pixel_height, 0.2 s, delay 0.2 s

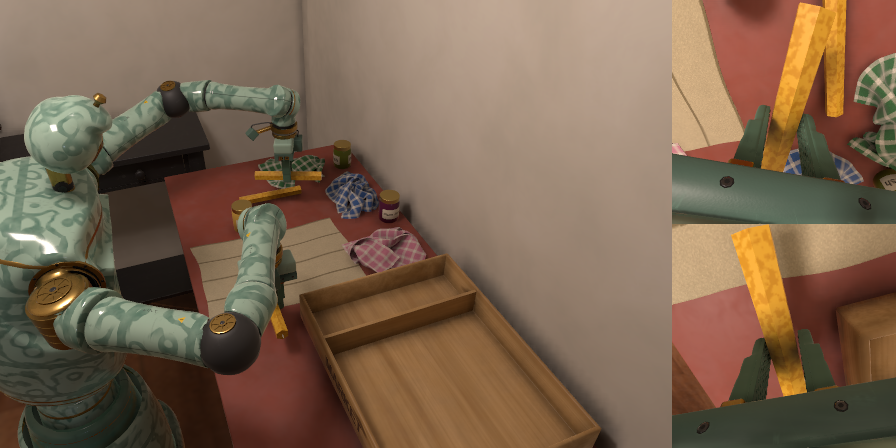R -144 842 842, 1 100 -1, 94 0 33, 28. L -137 789 1282, 1 100 0, 2 0 100, 28. Base. Camera 906, 0 60 80, 100 1 0

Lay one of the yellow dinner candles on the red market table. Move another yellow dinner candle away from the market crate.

R262285062500499500496 L283168135500530500496 B500500500
